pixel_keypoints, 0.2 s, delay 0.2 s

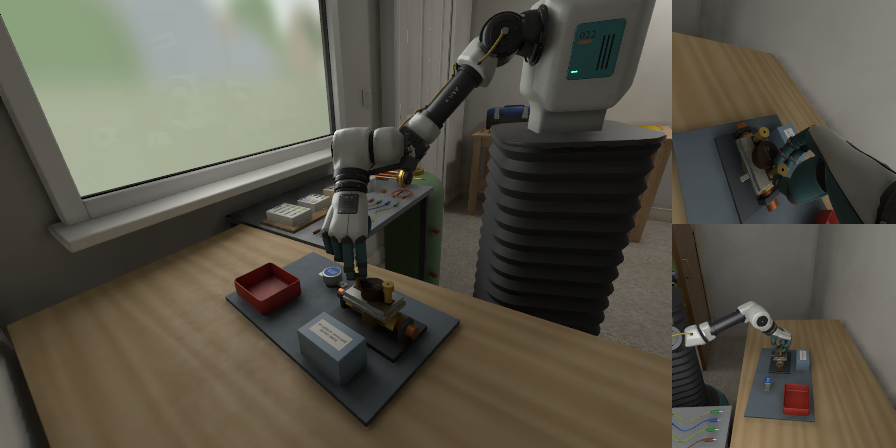R 40 82 552, 8 91 40, -20 41 -89, 9, tips 16 35 124, 24 59 125, 6 59 125, -10 42 56, -22 42 51. Base. Camera 412, -8 -91 -40

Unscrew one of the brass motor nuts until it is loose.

R517473499517563491523570509t501518493i498491497m500492497r500501499l501499500 B500500500
